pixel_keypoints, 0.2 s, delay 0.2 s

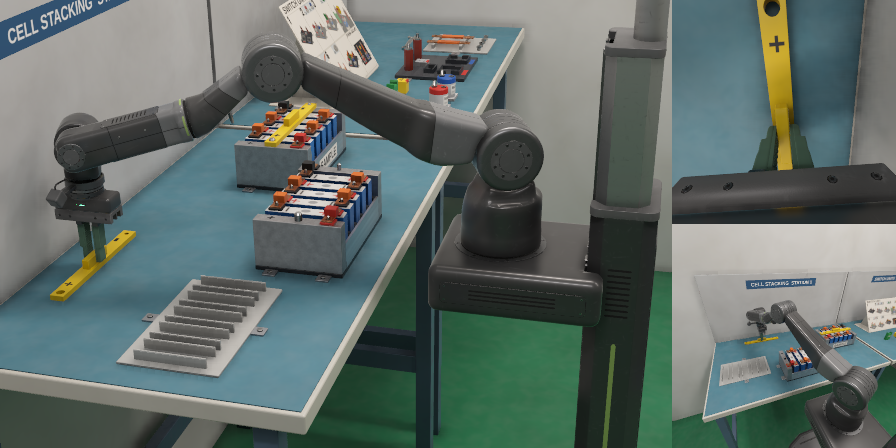R -441 54 1945, 3 92 40, -96 -9 27, 13. Base. Camera 845, -3 -91 -40

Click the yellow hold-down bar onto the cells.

R250437496263529497253528495 B500500500
